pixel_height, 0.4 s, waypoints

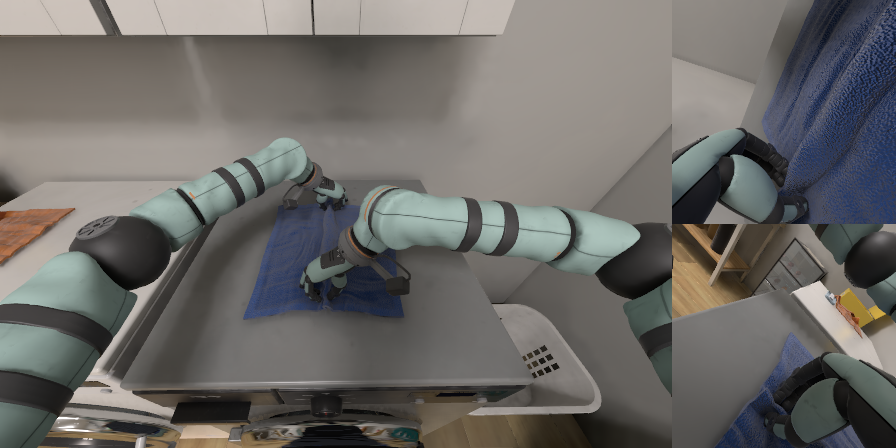R -19 368 221, 0 100 0, -100 0 -1, 10, tips 13 30 103, 18 52 104, 4 55 104. L -14 367 488, -7 93 37, -99 -2 -13, 18, tips 13 -23 105, 17 -51 104, 4 -56 105. Base. Head 0 24. Camera 471, 0 66 75, 100 0 0

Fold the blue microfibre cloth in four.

R325295101500500500490t500509497i500493498m500497500 L330207099500500500482t501481495i500506498m500505498 B500500500
